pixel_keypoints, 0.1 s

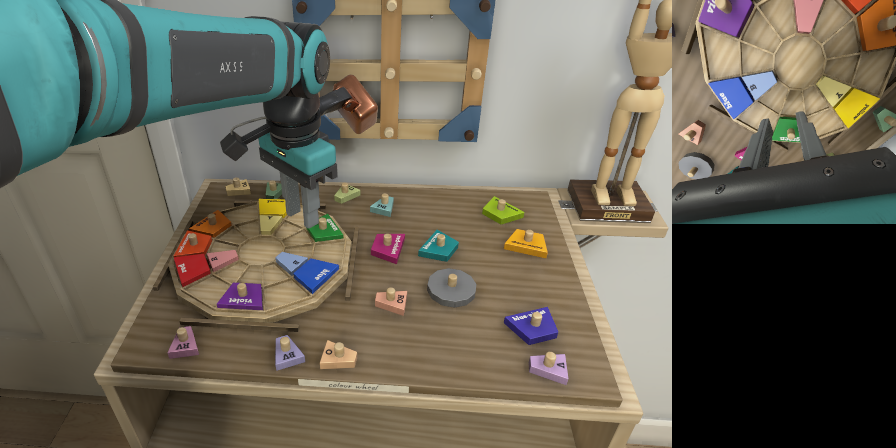R -49 -17 778, 4 80 60, -67 -43 61, 31. Camera 541, -4 -80 -60

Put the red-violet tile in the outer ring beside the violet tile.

R513370501531487509499475494
